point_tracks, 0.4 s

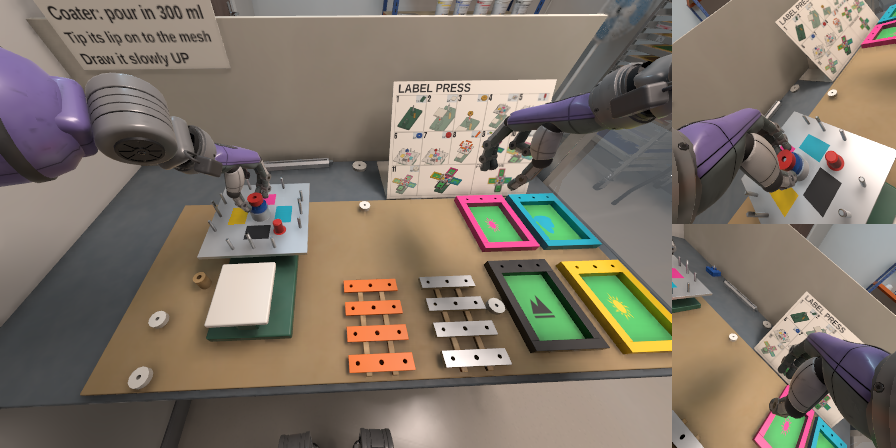R 285 -88 383, 0 65 76, -30 -73 62, 39, tips 15 20 124, 24 74 125, 6 73 125, -10 40 66. L -164 -51 449, 0 65 76, -38 70 -60, 30, tips 15 -24 124, 24 -69 125, 6 -70 125, -10 -40 66. Base. Head -3 50. Camera 463, 0 -65 -76
0: (553.1, 95.4, 0.292)
1: (515.1, 181.9, 0.365)
2: (488.9, 161.8, 0.402)
3: (0.015, 0.020, 0.124)
4: (0.024, 0.074, 0.125)
5: (0.006, 0.073, 0.125)
6: (-0.010, 0.040, 0.066)
10: (232.4, 142.2, 0.359)
11: (245.2, 205.8, 0.434)
12: (260.3, 190.0, 0.465)
13: (0.015, -0.024, 0.124)
14: (0.024, -0.069, 0.125)
15: (0.006, -0.070, 0.125)
16: (-0.010, -0.040, 0.066)
base: (0.000, 0.000, 0.000)
head: (-0.044, 0.868)

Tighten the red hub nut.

0: (553.0, 95.3, 0.292)
1: (515.0, 181.8, 0.365)
2: (488.8, 161.7, 0.402)
3: (0.015, 0.019, 0.124)
4: (0.024, 0.073, 0.125)
5: (0.006, 0.074, 0.125)
6: (-0.010, 0.040, 0.067)
10: (232.7, 140.7, 0.359)
11: (256.7, 204.1, 0.435)
12: (250.9, 188.8, 0.465)
16: (-0.010, -0.041, 0.065)
